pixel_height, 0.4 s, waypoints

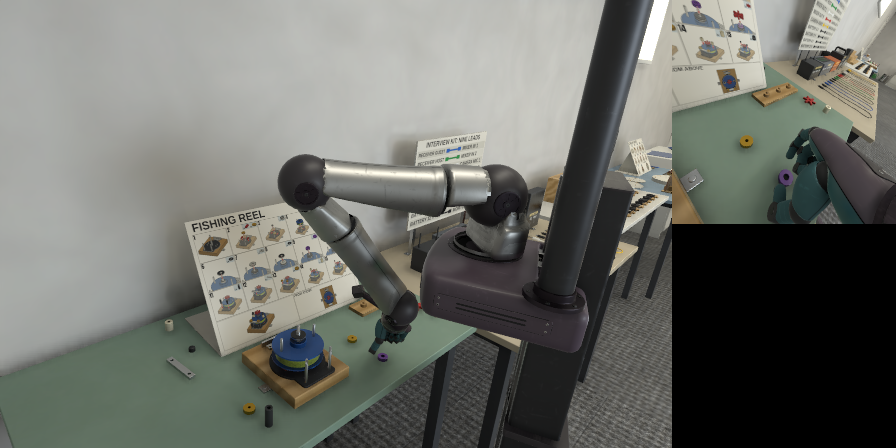R 142 685 962, -27 95 13, 42 0 91, 23, tips 16 20 106, 17 73 108, 6 43 74, -10 40 66, -22 39 60. Base. Camera 732, 2 35 94, 100 -6 0

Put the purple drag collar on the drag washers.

R382352018499517500501t500501500i499500499m500500500r500500500l501500499
